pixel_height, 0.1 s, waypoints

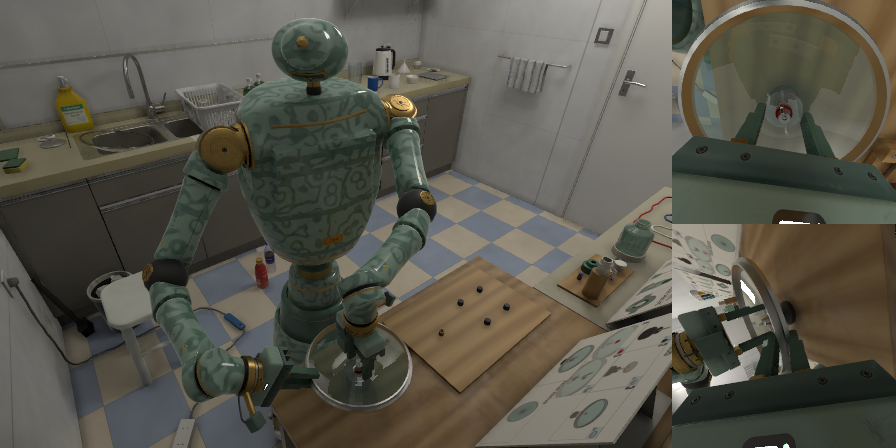R -58 690 468, 80 51 31, -46 86 -22, 15. L 44 703 511, 1 100 0, 51 0 -86, 50. Base. Camera 771, 0 56 83, 100 1 0

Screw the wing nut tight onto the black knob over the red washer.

R309377081501501499486 L358362068500453500500 B500500500
